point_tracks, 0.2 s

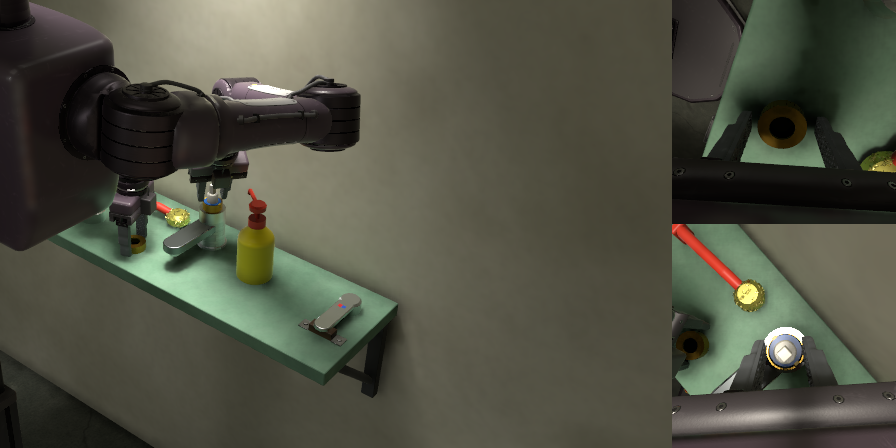R -250 -62 1675, -23 55 80, 93 -11 34, 36. L -410 34 1687, -9 85 52, 22 -49 84, 64. Base. Camera 971, 9 -85 -53
0: (218.0, 155.8, 1.578)
1: (197.4, 193.7, 1.665)
2: (224.9, 191.0, 1.685)
10: (130.9, 188.3, 1.624)
11: (141.6, 229.2, 1.722)
12: (123.8, 250.5, 1.651)
base: (0.000, 0.000, 0.000)

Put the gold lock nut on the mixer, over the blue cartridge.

0: (218.2, 155.6, 1.579)
1: (197.6, 193.7, 1.665)
2: (225.1, 190.9, 1.685)
10: (130.8, 189.3, 1.625)
11: (138.6, 233.7, 1.711)
12: (127.0, 247.7, 1.664)
